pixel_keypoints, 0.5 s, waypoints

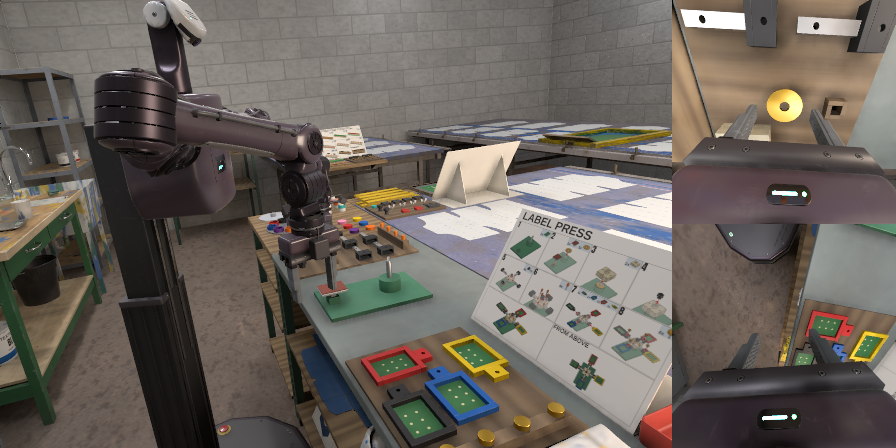R -41 129 836, 9 95 29, 81 -24 53, 70. L -42 69 1552, 10 95 30, 30 26 -92, 76. Base. Camera 575, -9 -95 -29

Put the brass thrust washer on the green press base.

L485492505492544505485532504 B500500500
